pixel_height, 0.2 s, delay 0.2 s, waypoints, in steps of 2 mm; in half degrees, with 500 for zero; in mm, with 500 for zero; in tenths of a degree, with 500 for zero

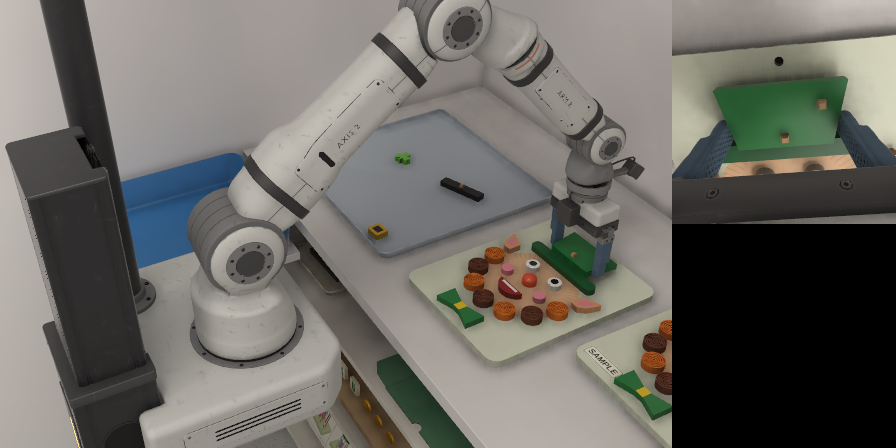R 379 930 1198, 0 100 0, 47 0 -88, 94. Base. Camera 1808, -2 58 81, 100 3 0

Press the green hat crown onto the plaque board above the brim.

R576258433500500500490 B500500500
